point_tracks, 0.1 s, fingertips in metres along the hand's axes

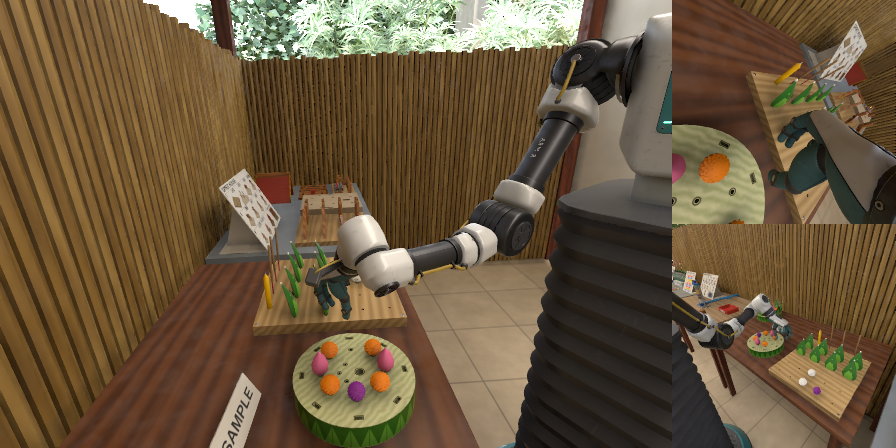R 1 184 716, 18 89 43, -65 -22 73, 42, tips 15 18 125, 23 75 125, 6 75 126, -10 40 66, -21 39 59. Base. Camera 493, -4 -94 -33
0: (324.9, 261.1, 0.665)
1: (345.1, 313.0, 0.694)
2: (326.7, 301.5, 0.739)
3 thumb: (0.015, 0.018, 0.125)
4 index: (0.023, 0.075, 0.125)
5 middle: (0.006, 0.075, 0.126)
6 ring: (-0.010, 0.040, 0.066)
7 little: (-0.021, 0.039, 0.059)
base: (0.000, 0.000, 0.000)

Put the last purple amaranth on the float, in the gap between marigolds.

0: (331.6, 251.1, 0.727)
1: (349.3, 300.7, 0.749)
2: (335.2, 289.9, 0.799)
3 thumb: (0.015, 0.019, 0.125)
6 ring: (-0.010, 0.041, 0.066)
7 little: (-0.021, 0.040, 0.059)
